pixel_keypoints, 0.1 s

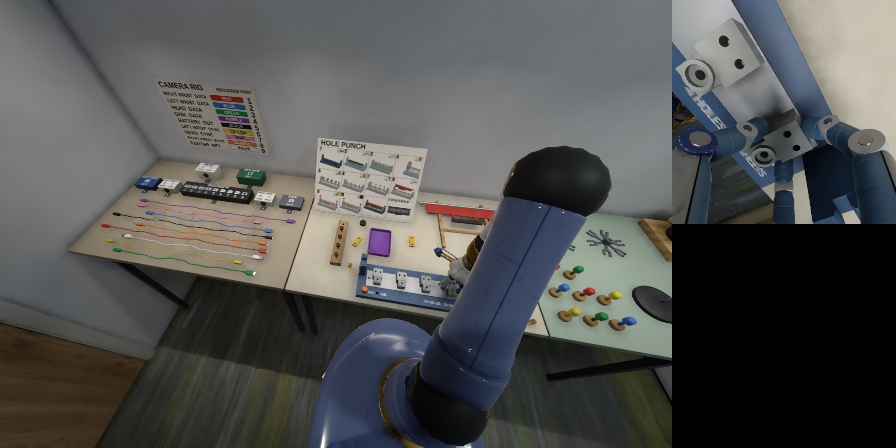R 379 202 779, -1 61 79, 94 -26 22, 34, tips 0 -24 147, 22 13 147, -22 12 146. Base. Camera 790, 0 -62 -79

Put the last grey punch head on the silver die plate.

R630565501609593503618587499t500506498i494496497m505496498 B500500500
